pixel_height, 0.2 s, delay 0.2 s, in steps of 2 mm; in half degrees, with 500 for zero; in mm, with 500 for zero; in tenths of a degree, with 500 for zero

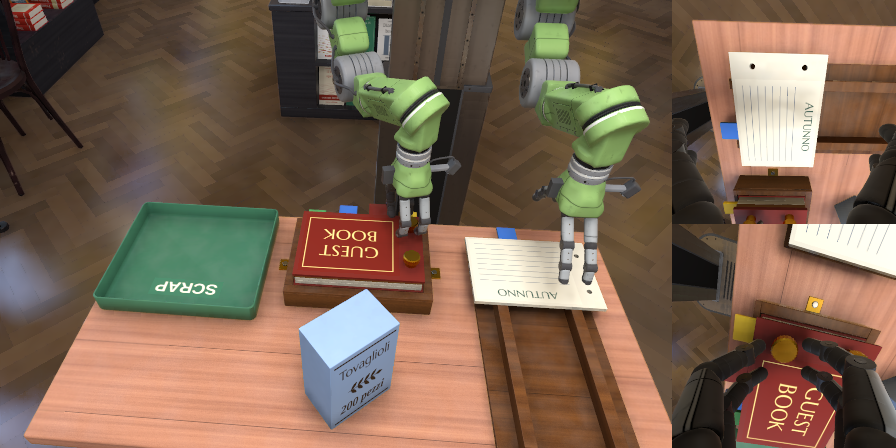R 133 667 701, 0 100 -1, 18 -1 -98, 40, tips 18 -28 147, 18 28 146, -18 28 146, -18 -28 146. L 394 631 612, 0 100 0, -8 0 -100, 126, tips 18 100 127, 18 -102 129, -18 -102 129, -18 102 129. Base. Camera 1609, 0 69 72, 100 0 0

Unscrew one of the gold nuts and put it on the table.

R401218470500571499484t500511499i500490500m500490500r500510500 L556239489500500500500t500501499i500499499m500499499r500501499 B500500500
